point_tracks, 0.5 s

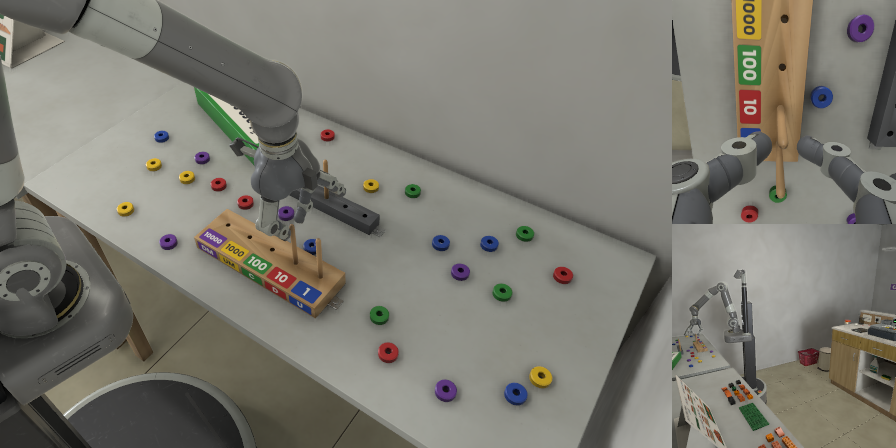R -80 -4 1001, 5 65 76, 58 -64 51, 22, tips 0 -23 176, 30 109 169, 0 22 178, -30 109 169. Base. Camera 880, -2 -68 -73
0: (282.5, 172.2, 0.910)
1: (283.2, 228.0, 0.991)
2: (297.6, 213.2, 1.012)
3: (0.000, -0.023, 0.176)
4: (0.030, 0.109, 0.169)
5: (0.000, 0.022, 0.178)
6: (-0.030, 0.109, 0.169)
base: (0.000, 0.000, 0.000)

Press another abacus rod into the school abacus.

0: (293.4, 153.1, 0.914)
1: (290.6, 212.3, 0.990)
2: (305.8, 197.7, 1.014)
3: (0.000, -0.025, 0.176)
4: (0.030, 0.124, 0.158)
5: (0.000, 0.023, 0.178)
6: (-0.030, 0.124, 0.158)
